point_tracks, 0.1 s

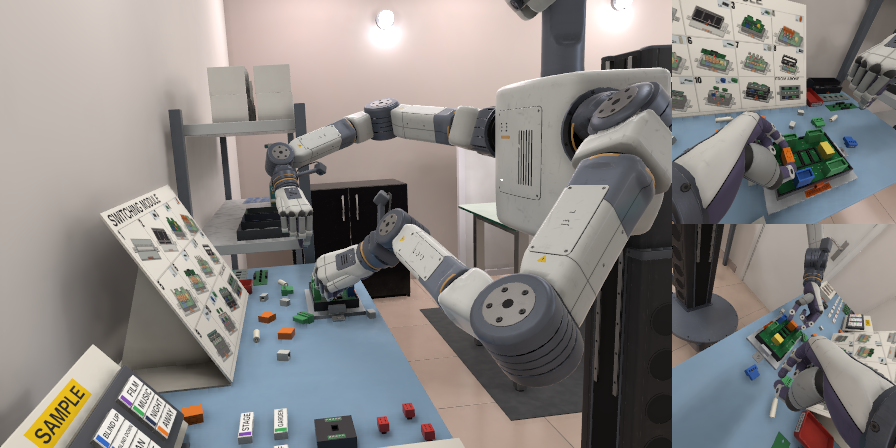R -78 48 1181, 5 98 17, 37 14 -92, 0, tips 16 37 121, 17 55 121, 6 44 72, -10 40 64, -21 39 58. L -4 123 999, -6 58 81, 99 -3 9, 12, tips 15 -28 124, 16 -66 124, 6 -44 74, -10 -40 65, -22 -39 59. Base. Camera 351, -6 -98 -18
0: (299.0, 192.7, 1.160)
1: (300.8, 242.3, 1.190)
2: (303.4, 243.8, 1.172)
3: (0.016, 0.037, 0.121)
4: (0.017, 0.055, 0.121)
5: (0.006, 0.044, 0.072)
6: (-0.010, 0.040, 0.064)
7: (-0.021, 0.039, 0.058)
10: (336.9, 252.5, 0.902)
11: (341.2, 283.9, 1.001)
12: (325.3, 284.6, 0.998)
13: (0.015, -0.028, 0.124)
14: (0.016, -0.066, 0.124)
15: (0.006, -0.044, 0.074)
16: (-0.010, -0.040, 0.065)
17: (-0.022, -0.039, 0.059)
base: (0.000, 0.000, 0.000)

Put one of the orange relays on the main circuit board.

0: (298.9, 192.8, 1.160)
1: (299.4, 241.6, 1.200)
2: (304.8, 244.6, 1.162)
3: (0.015, 0.022, 0.124)
4: (0.016, 0.071, 0.125)
5: (0.007, 0.043, 0.074)
6: (-0.010, 0.040, 0.065)
7: (-0.021, 0.039, 0.060)
10: (336.1, 252.1, 0.901)
11: (346.8, 283.2, 1.001)
12: (318.8, 284.6, 0.996)
13: (0.016, -0.011, 0.124)
14: (0.014, -0.082, 0.126)
16: (-0.010, -0.040, 0.066)
17: (-0.021, -0.039, 0.059)
